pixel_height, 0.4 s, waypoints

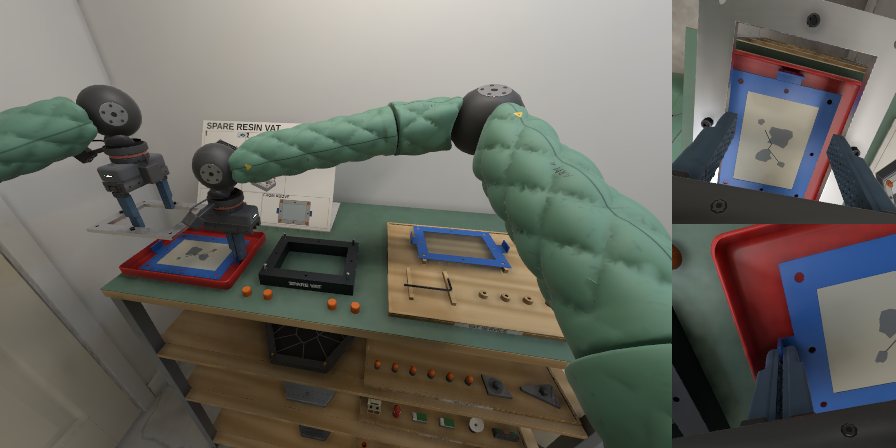R -226 356 457, 0 100 0, -99 0 16, 2. L -411 264 487, 0 100 0, 16 0 99, 79. Base. Camera 379, 0 51 86, 100 0 0

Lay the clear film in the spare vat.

R238251026500501500510 L153211116499500500531 B500500500
